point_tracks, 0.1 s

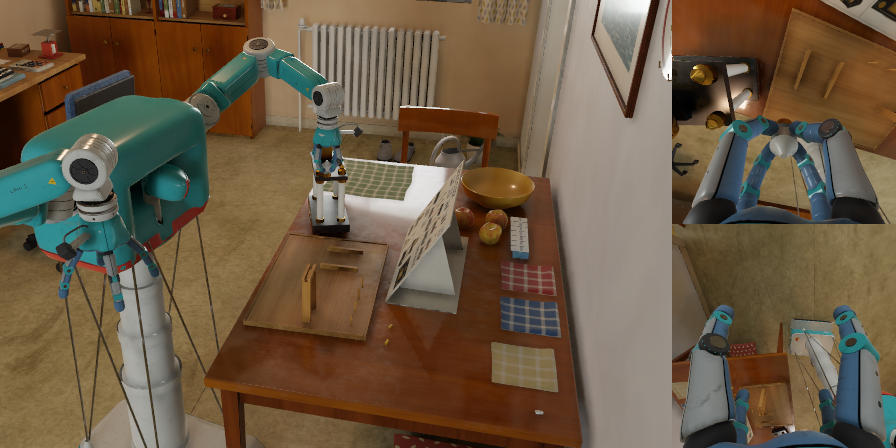R -371 94 1146, -2 87 49, -45 -44 77, 126, tips 0 -73 123, 72 0 123, 0 72 123, -72 0 123. L -26 -164 2019, -2 88 48, 79 30 -53, 21, tips 0 17 121, 17 0 122, 0 -17 121, -17 0 121. Base. Camera 1847, 2 -88 -48
0: (98.6, 215.7, 1.087)
1: (118.4, 303.6, 1.089)
2: (100.4, 258.6, 1.202)
3: (0.000, -0.073, 0.123)
4: (0.072, 0.000, 0.123)
5: (0.000, 0.072, 0.123)
6: (-0.072, 0.000, 0.123)
10: (326.5, 127.1, 1.962)
11: (331.6, 168.1, 2.008)
12: (320.5, 164.4, 2.030)
13: (0.000, 0.017, 0.121)
14: (0.017, 0.000, 0.122)
15: (0.000, -0.017, 0.121)
16: (-0.017, 0.000, 0.121)
base: (0.000, 0.000, 0.000)

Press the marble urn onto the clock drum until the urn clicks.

0: (98.3, 215.7, 1.087)
1: (118.1, 303.6, 1.089)
2: (100.2, 258.6, 1.202)
10: (326.1, 109.7, 1.988)
11: (329.5, 149.7, 2.041)
12: (321.8, 147.8, 2.052)
13: (0.000, -0.005, 0.107)
14: (-0.016, 0.000, 0.098)
15: (0.000, 0.015, 0.097)
16: (0.016, 0.000, 0.098)
